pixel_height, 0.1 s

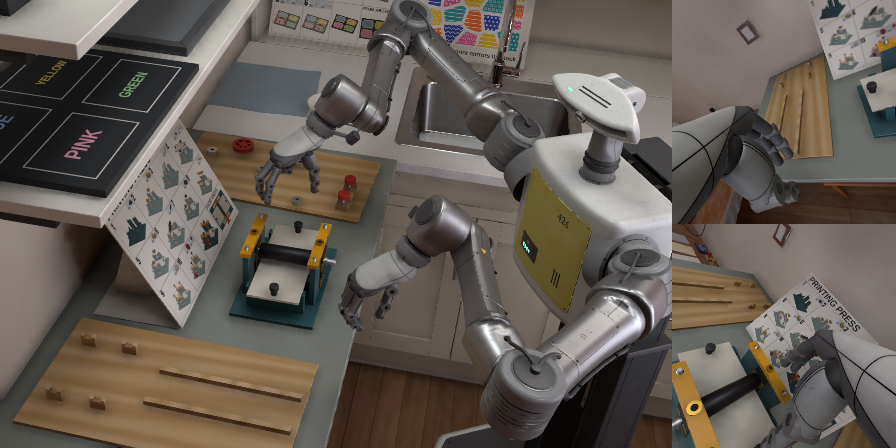R -35 1025 1470, 0 100 0, -95 0 -32, 92, tips 10 -3 134, 26 104 136, 7 107 135, -11 44 71. L 119 1052 1135, 0 100 1, 96 0 29, 30, tips 15 -28 134, 25 -74 135, 7 -73 135, -11 -74 131. Base. Camera 1235, 4 60 80, 100 -6 0

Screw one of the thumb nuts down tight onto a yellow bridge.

R291186202500497500483t502509500i500491500m500489500r500500500 L367312183500500500499t500500500i499499500m500501500r500500500 B500500500
